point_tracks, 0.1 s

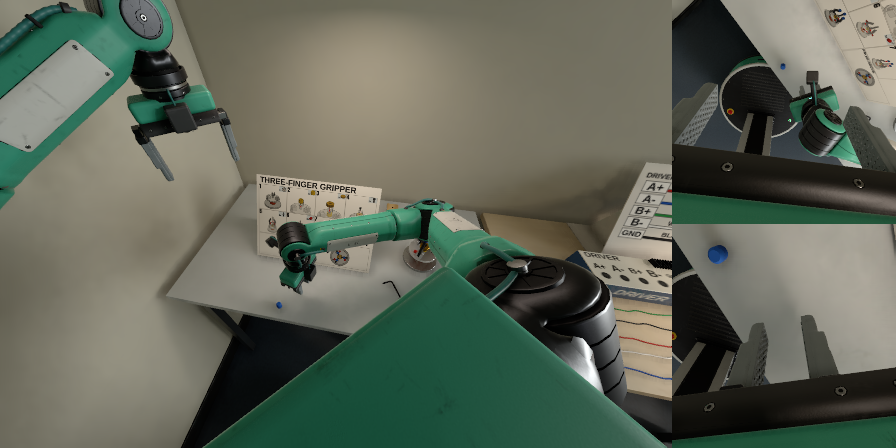R -100 182 670, -1 68 73, 42 -66 62, 30. L -256 -117 430, 0 68 73, 82 -41 39, 110. Base. Camera 705, 0 -68 -73
0: (297.0, 261.6, 0.582)
1: (297.2, 291.0, 0.654)
2: (305.7, 277.1, 0.685)
10: (167.8, 92.8, 0.343)
11: (235.4, 152.2, 0.455)
12: (163.7, 172.9, 0.405)
base: (0.000, 0.000, 0.000)

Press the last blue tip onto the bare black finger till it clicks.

0: (277.4, 271.8, 0.584)
1: (279.5, 299.7, 0.657)
2: (288.6, 285.5, 0.688)
10: (167.8, 92.8, 0.342)
11: (235.5, 152.2, 0.455)
12: (163.8, 173.0, 0.405)
